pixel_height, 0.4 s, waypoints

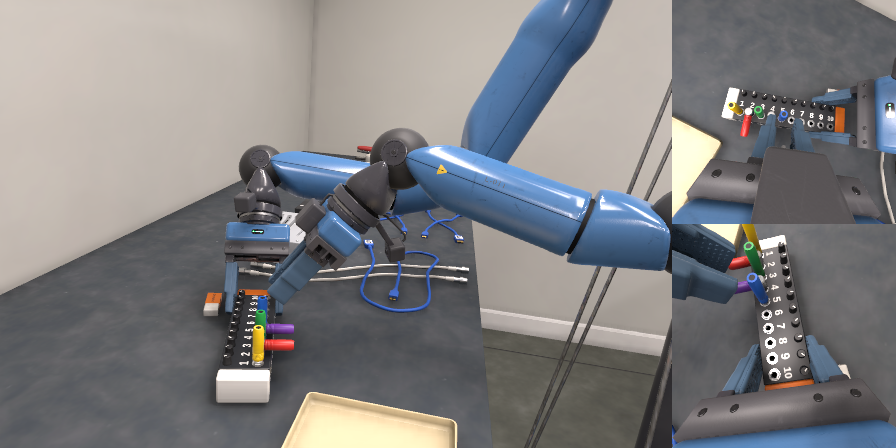R -100 342 671, 4 81 -58, -100 0 -8, 60. L -54 274 601, -63 78 -5, -8 0 100, 24. Camera 375, 2 30 96, 100 -6 0

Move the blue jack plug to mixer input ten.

R254314020504500500488 L281285100
